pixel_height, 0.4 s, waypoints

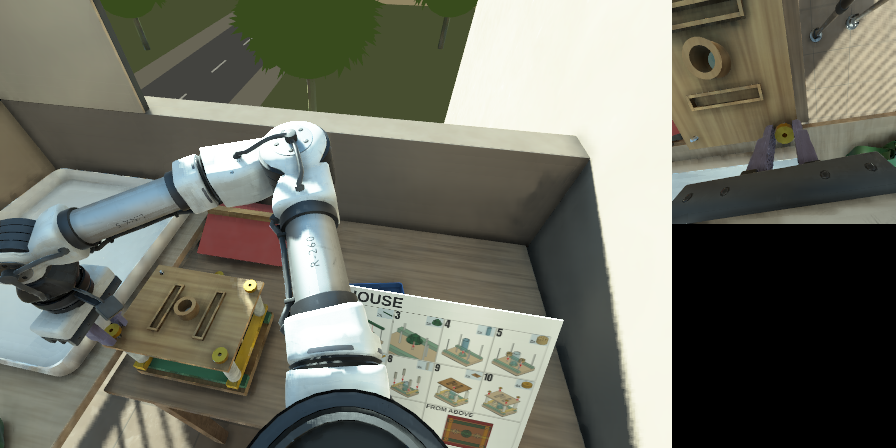R -393 526 238, 0 100 0, -11 0 -99, 25. Base. Camera 711, 0 73 68, 100 0 0

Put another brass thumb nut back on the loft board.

R113330181500499500492 B500500500
